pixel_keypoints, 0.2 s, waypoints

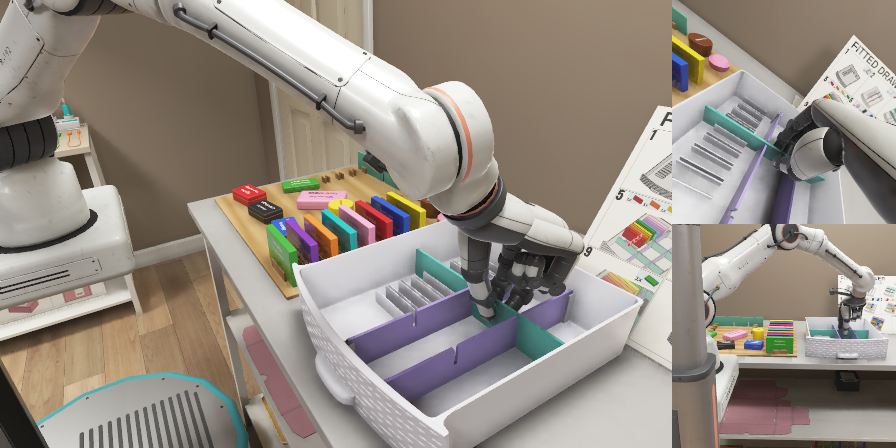R 210 103 560, 9 87 49, 87 -31 39, 5, tips 21 54 177, 34 79 178, 9 80 177, -14 61 79, -31 59 72. Base. Camera 406, -5 -89 -45

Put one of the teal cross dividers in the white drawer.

R668489492649616489669601497t500494500i500505500m500505500r500498505l500498504
